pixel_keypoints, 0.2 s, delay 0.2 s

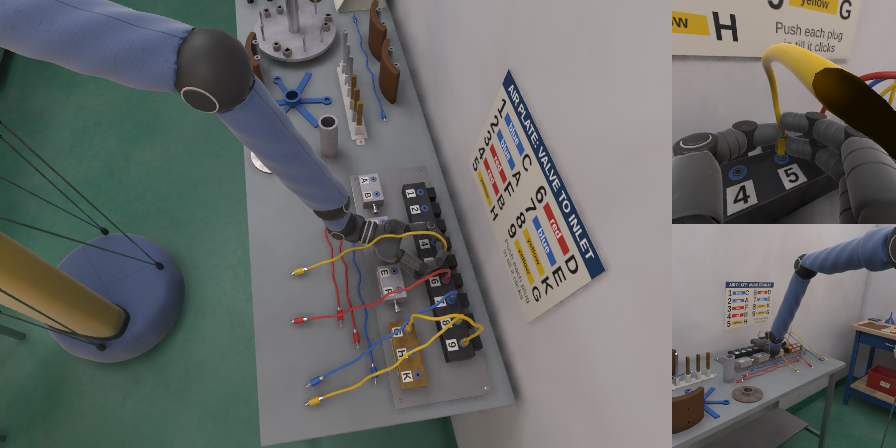R 265 77 1041, 96 29 -6, -29 86 -41, 1, tips 0 -15 159, 15 4 160, -15 12 160. Base. Camera 1041, -1 -47 -88

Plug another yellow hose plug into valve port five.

R558526505606544505605551507t500519488i500485491m500484491 B500500500
